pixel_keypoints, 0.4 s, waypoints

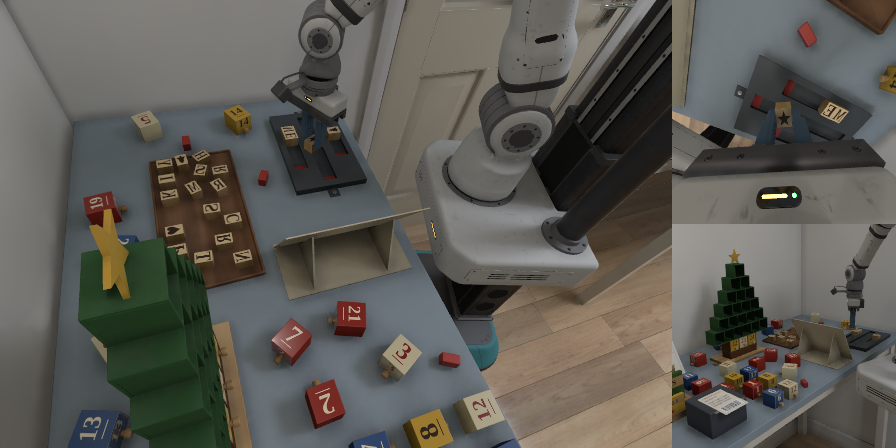R -47 -177 777, -12 60 79, -77 -56 31, 21. Base. Camera 601, 11 -60 -79

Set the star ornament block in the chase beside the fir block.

R507285578502362572498354568 B500500500
